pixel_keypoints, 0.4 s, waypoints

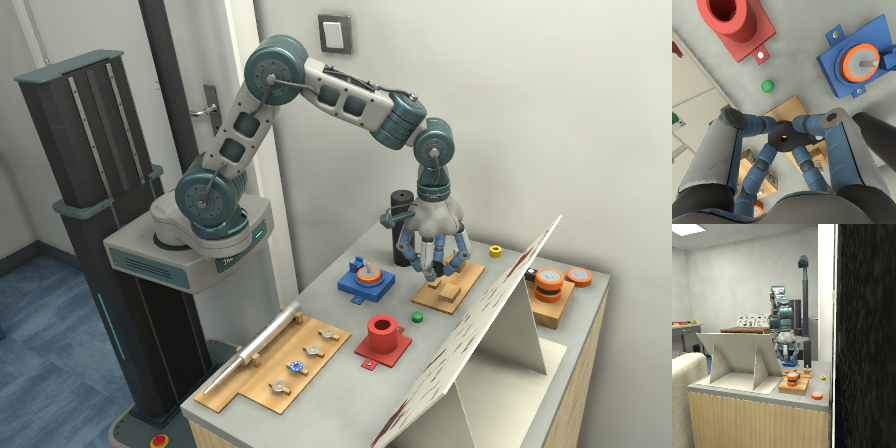R 192 83 1099, 9 85 51, 37 -51 78, 36, tips 0 -26 156, 28 0 157, 0 28 157, -26 0 156. Base. Camera 744, -9 -85 -52

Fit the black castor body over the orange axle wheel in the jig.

R548464511547551516554534506t500529484i455500469m500456470r541500472 B500500500
